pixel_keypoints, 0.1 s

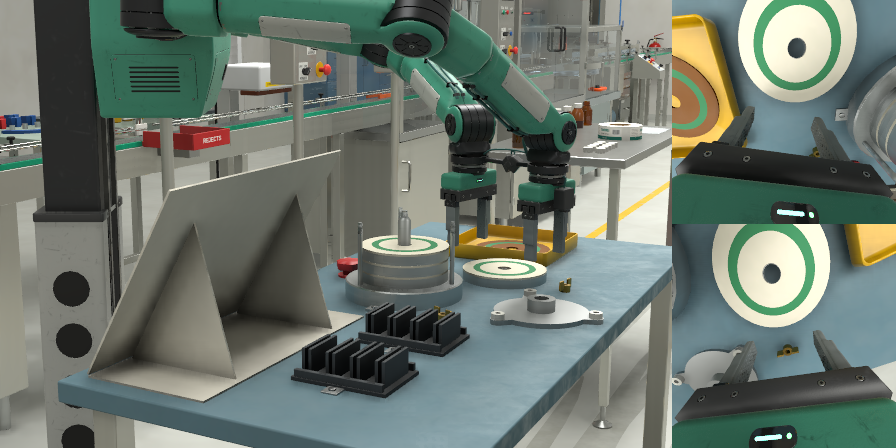R 365 45 1810, 0 98 20, 70 -15 69, 77. L 245 21 1926, 1 98 20, -70 15 -70, 77. Base. Camera 477, 0 -98 -20

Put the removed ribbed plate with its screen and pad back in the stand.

R710438499690546500722532500 L630423501614524500646512500 B500500500
